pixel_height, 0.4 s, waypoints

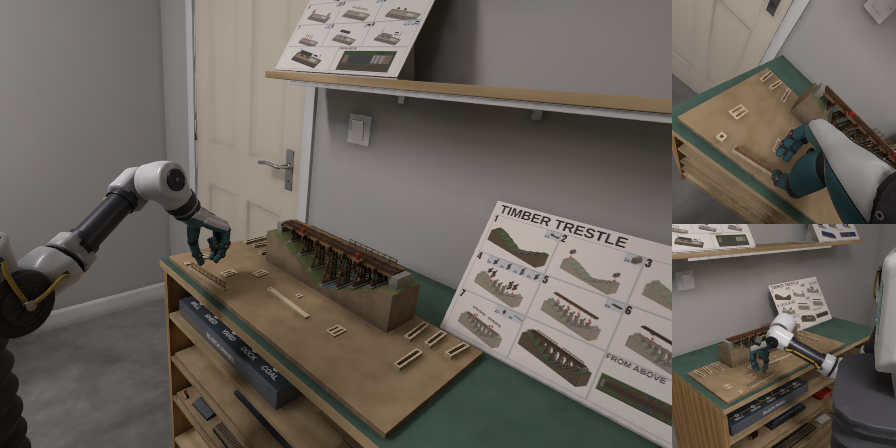R -258 393 838, 1 100 0, 64 0 76, 18, tips 15 30 124, 23 63 125, 7 63 125, -10 40 66, -21 39 60. Base. Camera 462, 3 32 95, 100 -9 0

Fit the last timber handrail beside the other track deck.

R207261057500500500501t500501500i500500500m500499500r500500499l500500499 B500500500
